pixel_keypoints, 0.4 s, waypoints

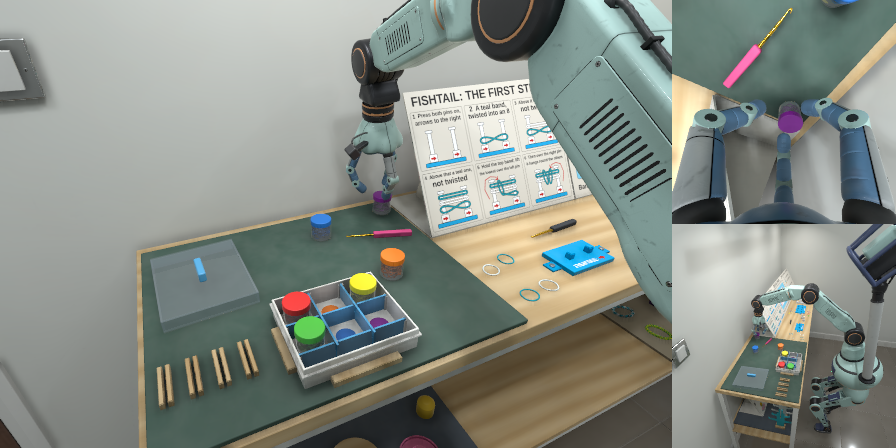R 88 -79 822, 6 81 58, -41 -51 76, 47, tips 0 -32 146, 27 15 147, -28 16 147. Base. Camera 440, 0 -86 -51

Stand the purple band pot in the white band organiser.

R545360544552447542537427539t500500500i500500500m500500500 B500500500
